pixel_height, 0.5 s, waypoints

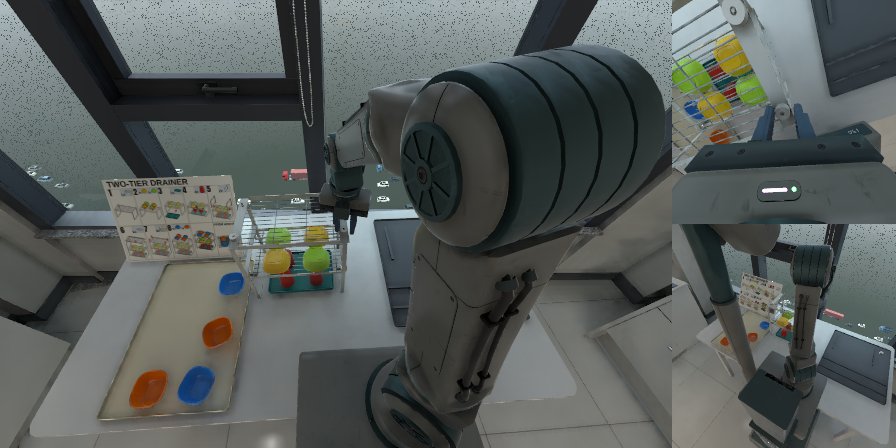R 23 490 420, 1 100 0, 97 -1 -23, 28. Base. Camera 790, 0 75 66, 100 0 0

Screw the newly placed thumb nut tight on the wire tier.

R343227300500496500472 B500500500
